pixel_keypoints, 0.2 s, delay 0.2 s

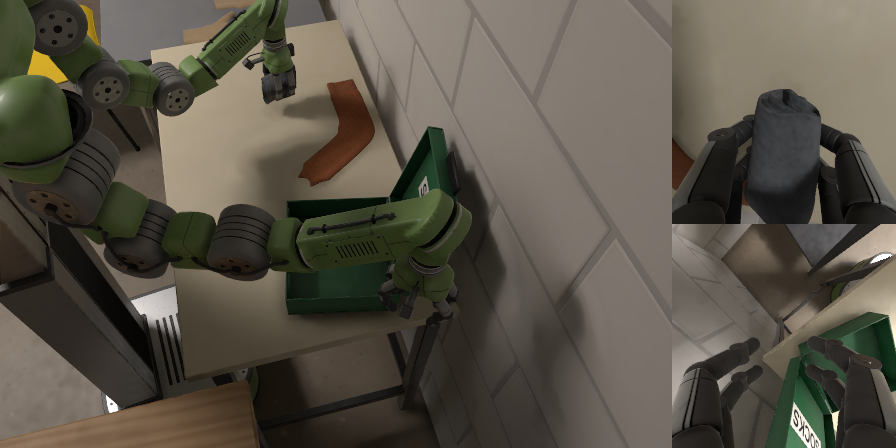R 138 140 968, 1 56 83, -91 -33 23, 52, tips 18 -34 146, 18 34 147, -18 34 146, -18 -34 146. L -152 -367 1526, 1 56 83, -46 -73 50, 15, tips 18 15 147, 18 -16 147, -18 -17 148, -18 11 148. Base. Camera 1119, -1 -56 -83

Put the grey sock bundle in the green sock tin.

R587568500597628501560608499t500500500i500500500m500500500r500500500 L439235486441286485445293490t500486495i500520492m500518493r500481491 B500500500
